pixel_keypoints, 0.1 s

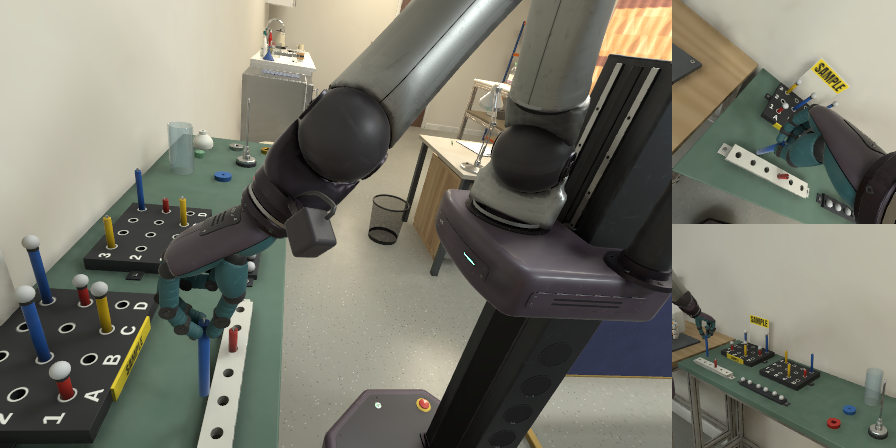R -132 104 372, -14 87 47, -99 -7 -15, 2, tips 16 41 125, 22 57 122, 4 58 121, -10 40 66, -22 39 59. Base. Camera 1283, 15 -87 -47

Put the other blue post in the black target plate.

R344443636362585616346584619t499514495i499496498m501494497r500500500l500500500 B500500500
